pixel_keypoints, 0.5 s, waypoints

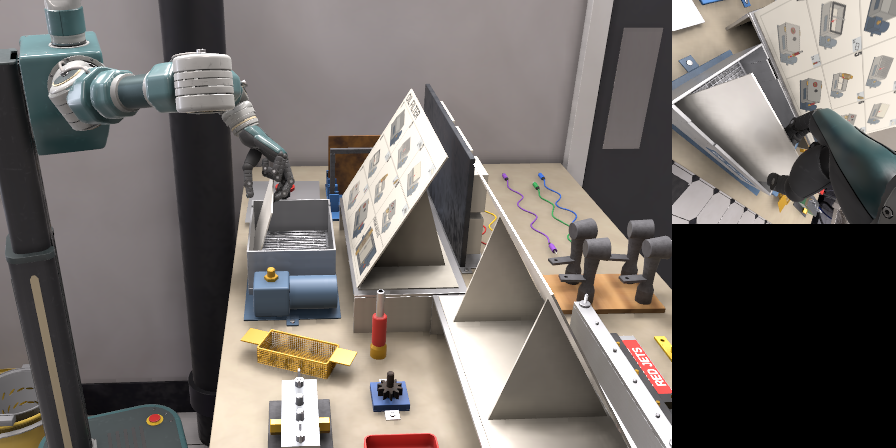R -151 -64 1577, -12 99 -9, 98 14 16, 38, tips 15 19 124, 23 70 125, 6 75 125, -10 41 62, -22 40 56. Base. Camera 810, 1 -90 -44

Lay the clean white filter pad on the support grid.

R435374502403454501457461504t501472499i500535499m500532500r500500501l500500502 B500500500
